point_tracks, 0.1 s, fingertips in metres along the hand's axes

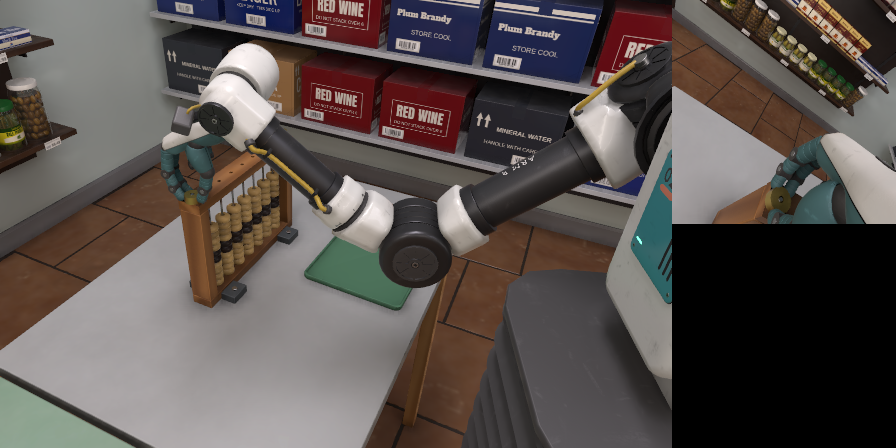R -221 -48 797, -4 83 56, -88 -30 38, 17, tips 13 32 124, 24 63 125, 6 65 125, -10 43 56, -22 42 51. Base. Camera 650, 4 -82 -57
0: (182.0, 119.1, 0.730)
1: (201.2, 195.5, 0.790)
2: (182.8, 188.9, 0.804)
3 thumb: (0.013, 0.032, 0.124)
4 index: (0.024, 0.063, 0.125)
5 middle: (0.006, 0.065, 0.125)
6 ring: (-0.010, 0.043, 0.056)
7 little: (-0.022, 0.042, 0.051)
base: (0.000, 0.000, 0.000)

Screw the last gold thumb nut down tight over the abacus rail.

0: (182.2, 118.8, 0.731)
1: (196.4, 194.4, 0.792)
2: (187.4, 189.4, 0.803)
3 thumb: (0.019, 0.055, 0.115)
4 index: (0.022, 0.053, 0.121)
5 middle: (0.006, 0.053, 0.120)
6 ring: (-0.010, 0.042, 0.056)
7 little: (-0.021, 0.041, 0.051)
